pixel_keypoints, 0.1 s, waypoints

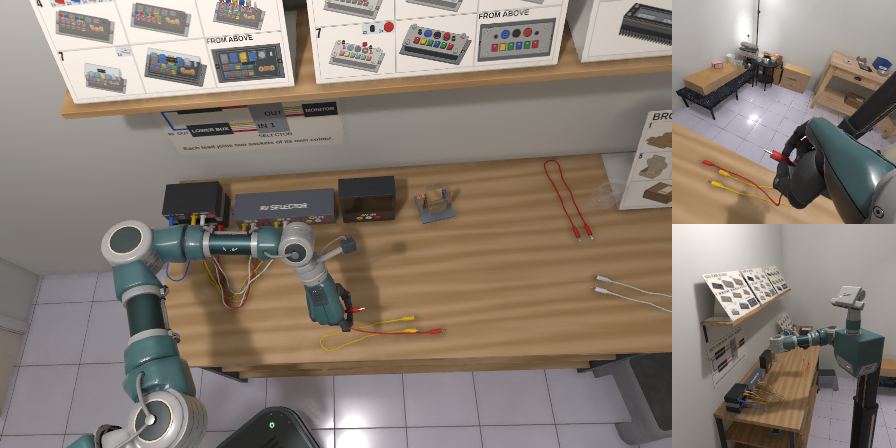R 32 197 1023, 46 34 82, 7 91 -42, 1, tips 18 35 106, 19 56 108, 7 45 63, -10 43 56, -22 42 51. Base. Camera 1276, -10 -41 -91

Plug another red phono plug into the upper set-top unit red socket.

R488614500513625498514635501t501505498i500495498m500500501r501500500l501500501 B500500500
